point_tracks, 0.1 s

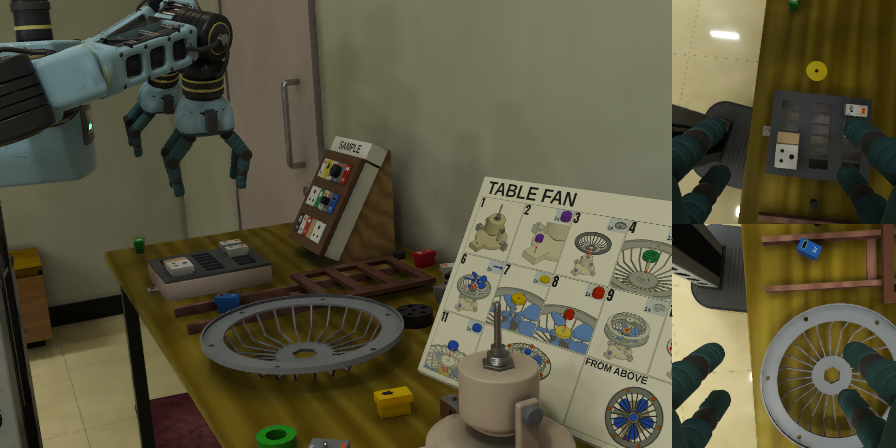R -195 -68 1200, -3 89 46, 93 -14 34, 78, tips 19 -47 131, 19 47 131, -19 47 131, -19 -47 131. L -341 -159 1525, -18 77 61, 87 -17 46, 77, tips 19 47 131, 19 -46 131, -19 -47 131, -19 47 131. Base. Camera 481, -6 -97 -23
0: (203.0, 102.8, 1.145)
1: (174.5, 182.4, 1.183)
2: (237.8, 174.5, 1.216)
3: (0.019, -0.047, 0.131)
4: (0.019, 0.047, 0.131)
5: (-0.019, 0.047, 0.131)
6: (-0.019, -0.047, 0.131)
10: (161.0, 86.4, 1.452)
11: (182.5, 138.0, 1.547)
12: (133.6, 144.0, 1.503)
13: (0.019, 0.047, 0.131)
14: (0.019, -0.046, 0.131)
15: (-0.019, -0.047, 0.131)
16: (-0.019, 0.047, 0.131)
base: (0.000, 0.000, 0.000)

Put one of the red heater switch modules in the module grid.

0: (203.3, 103.0, 1.144)
1: (174.8, 182.6, 1.183)
2: (238.0, 174.7, 1.216)
5: (-0.019, 0.046, 0.131)
6: (-0.019, -0.046, 0.131)
10: (161.2, 86.5, 1.451)
11: (182.7, 138.0, 1.547)
12: (133.8, 144.0, 1.502)
14: (0.019, -0.047, 0.131)
16: (-0.019, 0.046, 0.131)
base: (-0.001, -0.018, 0.092)
